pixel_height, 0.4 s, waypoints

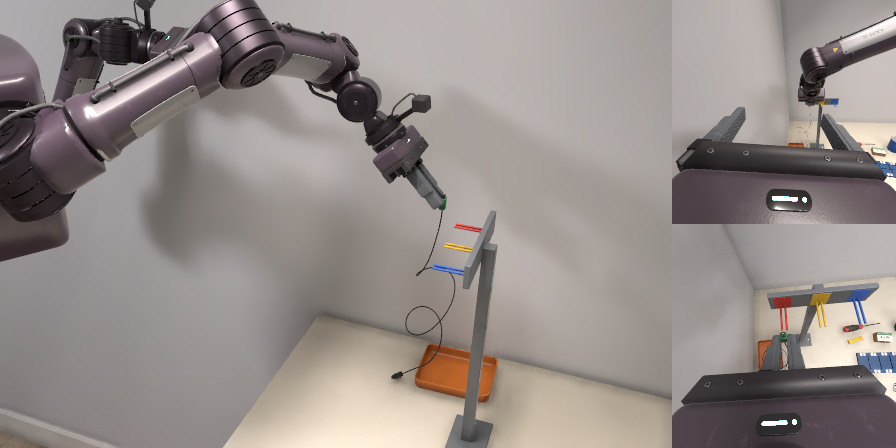R 170 545 1089, 62 74 -25, -38 0 -93, 9. L -198 368 1295, 97 7 -21, -22 17 -96, 110. Camera 987, 0 48 88, 100 0 0

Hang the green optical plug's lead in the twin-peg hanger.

R443209424501500501491 L224058618500500500500
